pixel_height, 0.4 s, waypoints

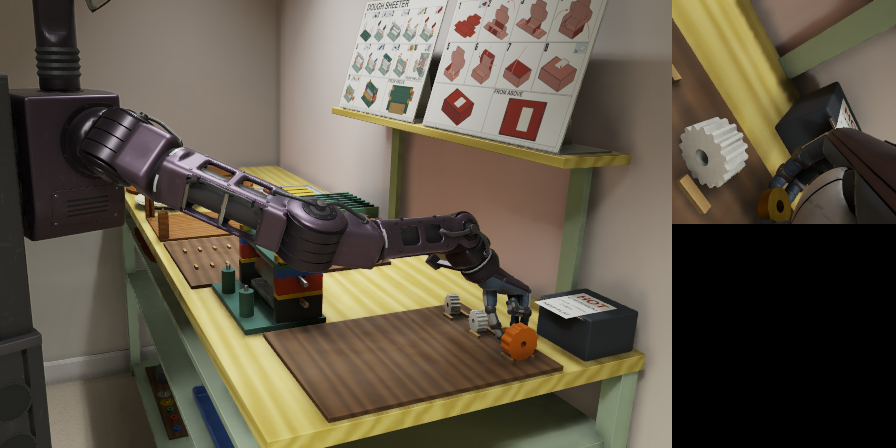R 305 451 1005, 14 95 -28, 88 0 47, 21, tips 13 22 105, 20 56 106, 5 55 105, -8 34 51, -18 33 46. Base. Camera 486, 1 26 97, 100 -3 0

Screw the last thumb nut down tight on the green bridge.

R472298077500473500486t501513496i499492498m500494498r500500497l500501497 B500500500
